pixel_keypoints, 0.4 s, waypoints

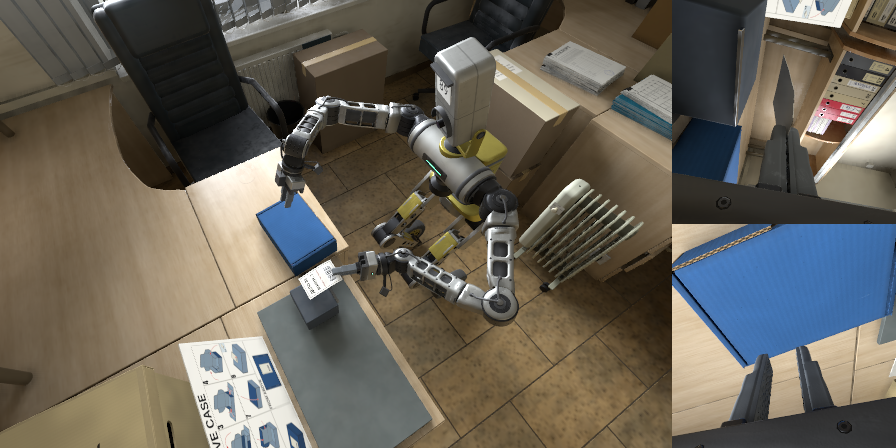R -166 -77 1085, -25 71 66, 48 68 -55, 24. L 0 145 993, -98 16 -8, -1 -51 -86, 0. Base. Camera 1806, -4 -53 -85

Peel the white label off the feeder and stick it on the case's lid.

R455437506443476495450487501 L529510558493517554493523561 B500500500
